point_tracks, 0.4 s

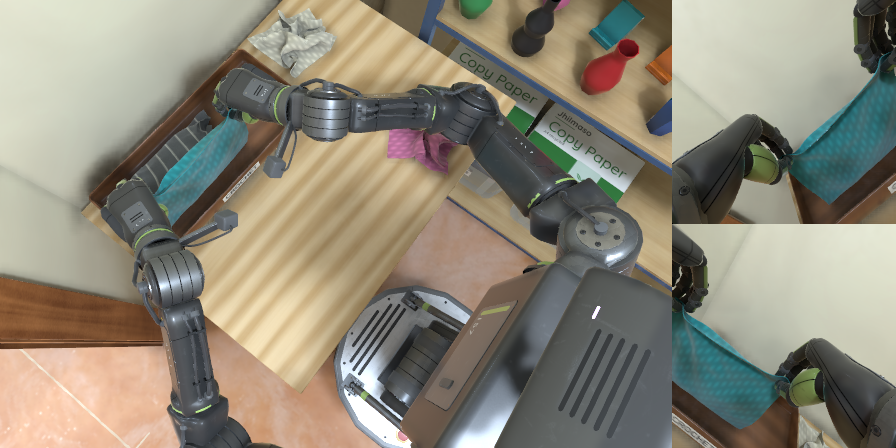R -182 -194 793, -40 2 91, -78 -53 -33, 0, tips 16 42 123, 21 55 125, 4 51 125, -12 48 121, -27 50 110. L -315 -40 767, -28 -10 95, 55 80 25, 0, tips 16 -43 122, 21 -57 125, 4 -57 124, -13 -54 122, -28 -55 109. Base. Camera 933, 1 -25 -97
0: (245.8, 91.3, 0.683)
1: (235.0, 114.5, 0.796)
2: (225.1, 107.4, 0.790)
3: (0.016, 0.042, 0.123)
4: (0.021, 0.055, 0.125)
5: (0.004, 0.051, 0.125)
6: (-0.012, 0.048, 0.121)
7: (-0.027, 0.050, 0.110)
10: (137.9, 203.5, 0.652)
11: (151.0, 204.0, 0.769)
12: (143.2, 194.3, 0.764)
13: (0.016, -0.043, 0.122)
14: (0.021, -0.057, 0.125)
15: (0.004, -0.057, 0.124)
16: (-0.013, -0.054, 0.122)
17: (-0.028, -0.055, 0.109)
base: (0.000, 0.000, 0.000)

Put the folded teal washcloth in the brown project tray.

0: (252.7, 99.4, 0.692)
1: (242.2, 121.9, 0.806)
2: (232.4, 115.0, 0.800)
3: (0.017, 0.052, 0.119)
4: (0.021, 0.050, 0.123)
5: (0.004, 0.047, 0.123)
10: (148.1, 209.8, 0.663)
11: (160.3, 210.5, 0.780)
12: (152.7, 201.0, 0.775)
13: (0.017, -0.050, 0.119)
14: (0.021, -0.051, 0.123)
15: (0.004, -0.055, 0.124)
